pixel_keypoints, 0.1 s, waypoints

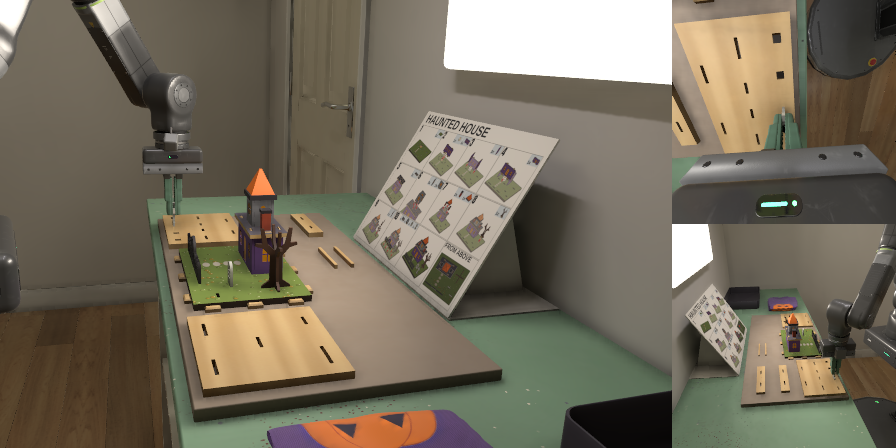R -322 -31 1238, -4 97 26, -95 4 -31, 4. Base. Camera 366, 4 -96 -26

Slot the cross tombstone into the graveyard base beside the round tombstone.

R336386500342475499333475501 B500500500
